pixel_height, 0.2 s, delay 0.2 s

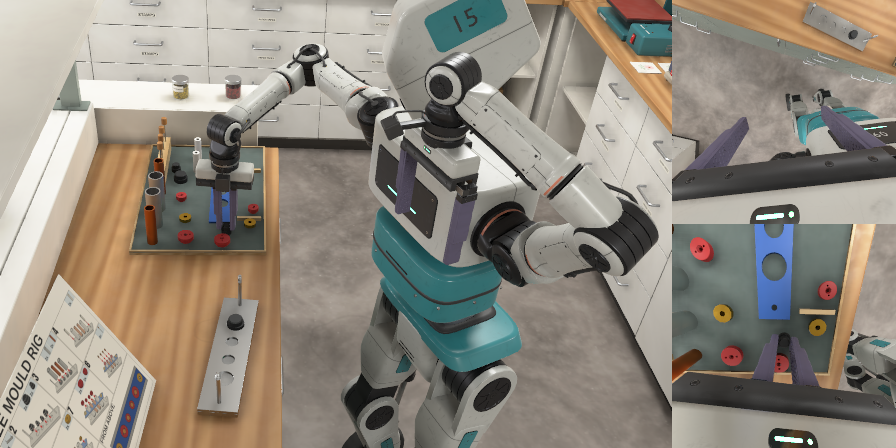R -188 1132 1496, 0 100 0, 100 0 -4, 21. L 192 715 957, 0 100 0, -47 0 88, 128. Base. Camera 1169, 4 60 80, 100 -7 0

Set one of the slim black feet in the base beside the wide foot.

R225221042500500500479 B500500500
